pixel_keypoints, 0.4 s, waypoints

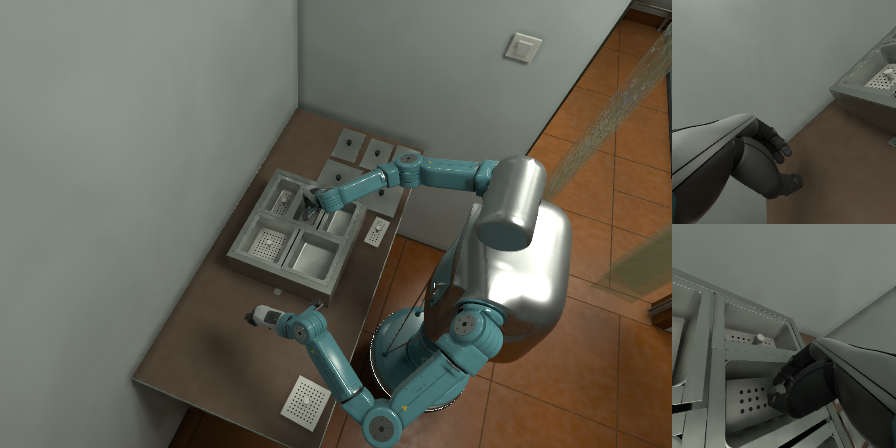R -92 -61 1554, -9 48 87, -42 -81 40, 10, tips 15 32 124, 21 57 125, 4 57 125. L -207 285 1236, -27 44 86, 90 43 6, 28, tips 15 -25 125, 21 -68 125, 4 -68 125. Base. Camera 1426, 7 -51 -86

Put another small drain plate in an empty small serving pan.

R475451512474481513473474510t502510497i499492497m500497499 L433629500437652500419640500t500500499i500500500m500500500 B500500500
